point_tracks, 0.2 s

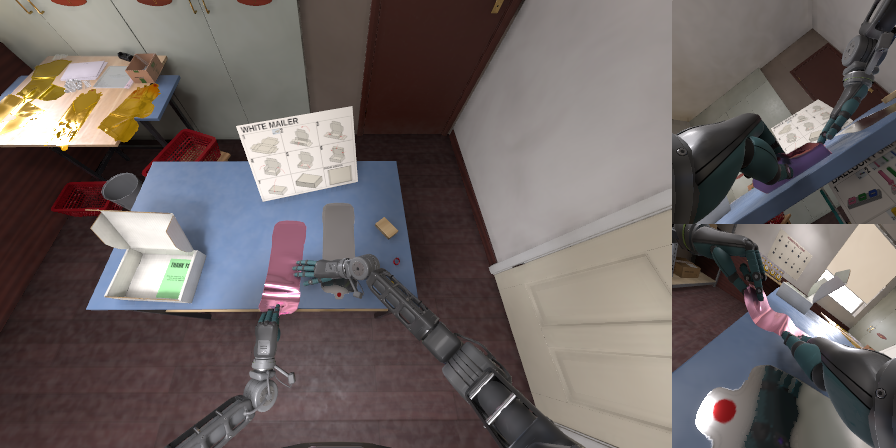R -54 201 842, -20 41 89, -97 -21 -12, 30, tips 56 104 75, 26 143 97, 4 154 102, -18 145 98. L -194 282 739, 0 -50 87, -1 87 50, 0, tips 15 -40 125, 16 -54 126, 6 -45 64, -10 -42 57. Base. Head 0 64. Camera 1593, 0 -44 -90
0: (325.8, 269.5, 0.735)
1: (327.0, 277.7, 0.845)
2: (314.1, 275.4, 0.839)
3: (0.056, 0.104, 0.075)
4: (0.026, 0.143, 0.097)
5: (0.004, 0.154, 0.102)
6: (-0.018, 0.145, 0.098)
10: (266.8, 343.4, 0.634)
11: (276.7, 310.5, 0.744)
12: (275.9, 306.3, 0.734)
13: (0.015, -0.040, 0.125)
14: (0.016, -0.054, 0.126)
15: (0.006, -0.045, 0.064)
16: (-0.010, -0.042, 0.057)
base: (0.000, 0.000, 0.000)
head: (-0.001, 1.116)

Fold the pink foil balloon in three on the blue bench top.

0: (325.4, 270.2, 0.738)
1: (325.5, 278.3, 0.846)
2: (316.6, 276.7, 0.843)
4: (0.027, 0.144, 0.097)
5: (0.005, 0.144, 0.112)
10: (263.7, 333.4, 0.608)
11: (275.3, 305.5, 0.724)
12: (274.8, 300.4, 0.717)
13: (0.015, -0.050, 0.122)
14: (0.018, -0.043, 0.122)
15: (0.006, -0.044, 0.064)
